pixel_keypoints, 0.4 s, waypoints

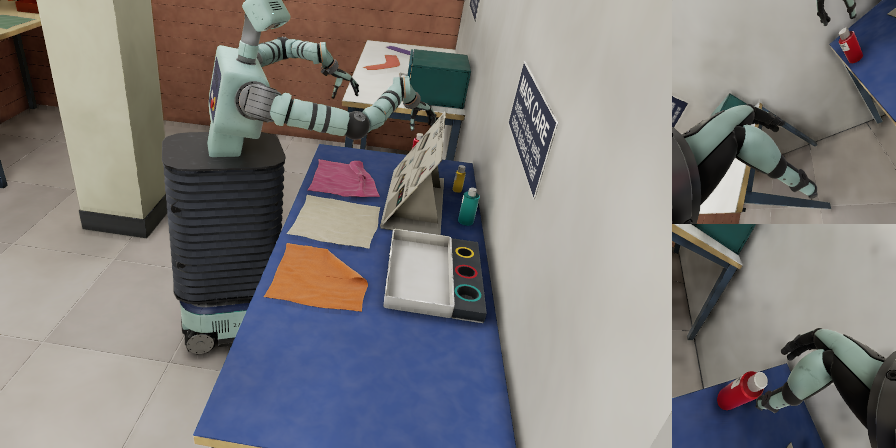R 326 -377 2078, 7 81 58, 90 -31 32, 66, tips 13 0 105, 18 78 105, 4 79 105. L 37 -528 2227, 2 83 56, -97 16 -19, 81, tips 13 10 103, 18 -89 104, 3 -89 105. Base. Camera 911, 7 -84 -53

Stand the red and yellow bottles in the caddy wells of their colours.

R585315505t500501500i500499500m500499500 L508263500 B500500500
